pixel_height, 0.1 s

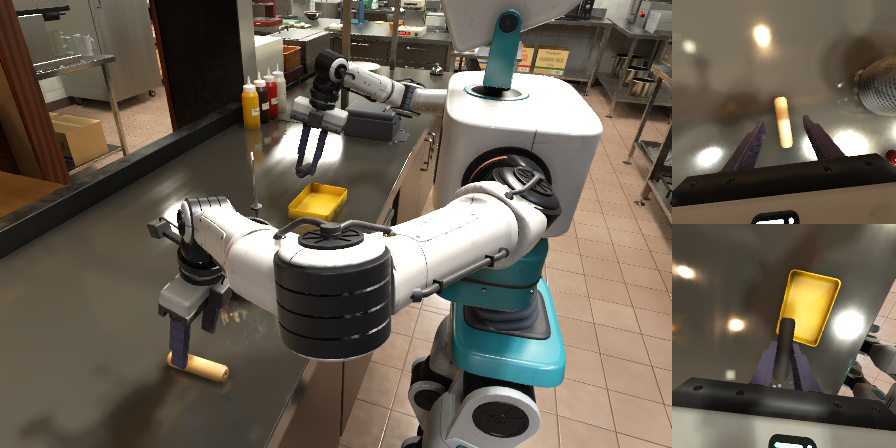R -69 466 1040, -24 97 0, 94 24 -24, 26. L -224 549 519, -23 97 9, 35 -1 94, 70. Base. Camera 620, 1 52 85, 100 -2 0

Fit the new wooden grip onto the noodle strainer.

R312173119516490484474 L192342070500500502500 B500500500
